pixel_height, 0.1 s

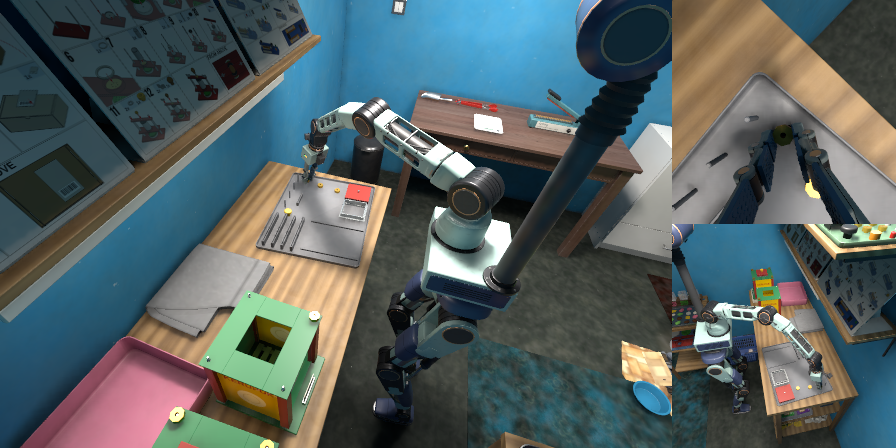R -62 898 1249, -18 97 17, 73 1 69, 22. Base. Camera 928, 5 68 73, 100 -7 0

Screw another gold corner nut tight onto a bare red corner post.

R306174056502488498487 B500500500
